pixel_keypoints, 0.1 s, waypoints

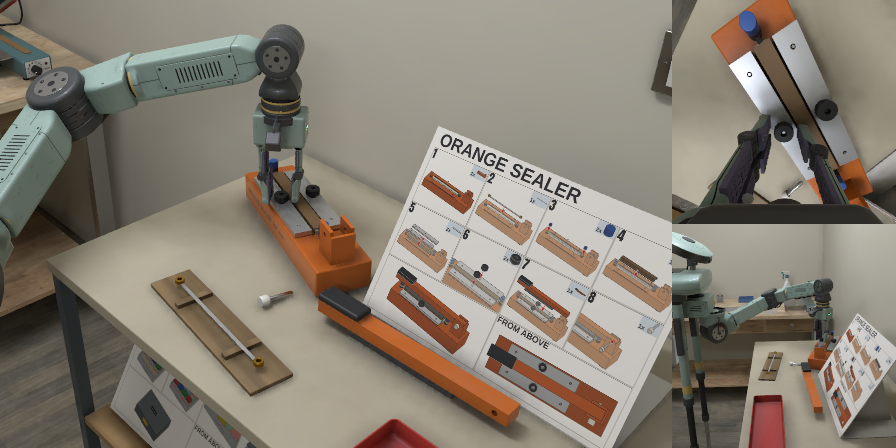R -93 -58 1397, -3 85 53, 99 8 -8, 34. Base. Camera 1630, 3 -84 -53

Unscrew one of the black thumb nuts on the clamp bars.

R444352500435447499455449501 B499500500
